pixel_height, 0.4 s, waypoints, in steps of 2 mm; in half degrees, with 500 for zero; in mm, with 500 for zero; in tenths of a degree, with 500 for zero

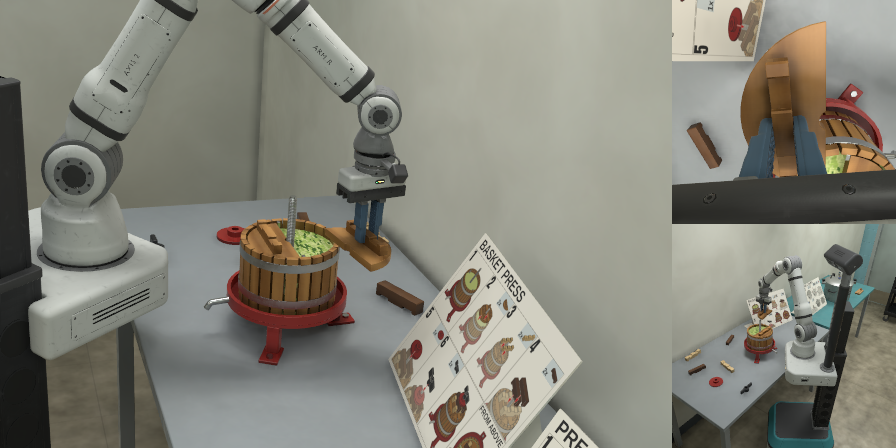R 103 619 1406, 0 100 0, -87 0 -49, 16. Base. Camera 1629, 3 39 92, 100 -8 0

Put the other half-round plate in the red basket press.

R320197513500514500484 B500500500
